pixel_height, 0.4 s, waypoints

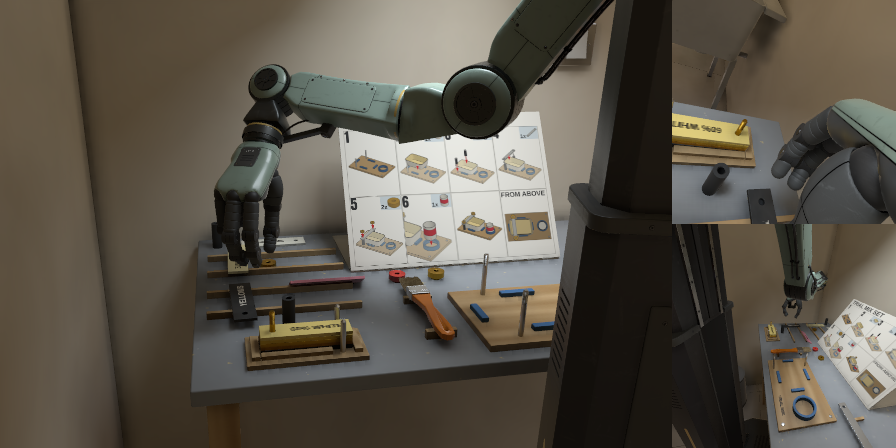R -115 362 906, 5 100 -6, -37 -4 -93, 45, tips 19 24 149, 31 88 150, 8 88 150, -13 49 80. Base. Camera 472, 0 33 94, 100 -1 0

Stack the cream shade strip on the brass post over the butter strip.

R245225108504556501500t500499500m500500500r500500500 B500500500
